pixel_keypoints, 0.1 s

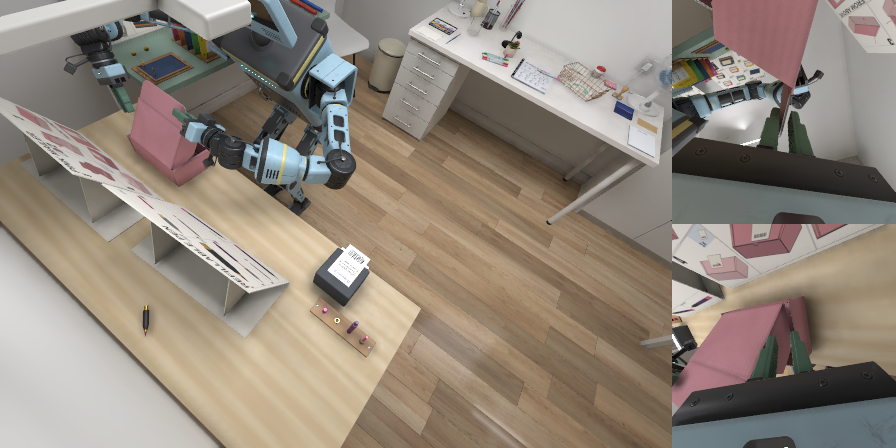R -656 -365 970, 16 82 55, -78 -24 58, 19. L -450 -319 890, -78 -59 20, -39 22 -89, 13. Base. Camera 878, 17 -52 -84

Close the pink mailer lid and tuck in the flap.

L373367500342333507347334493 B500500500
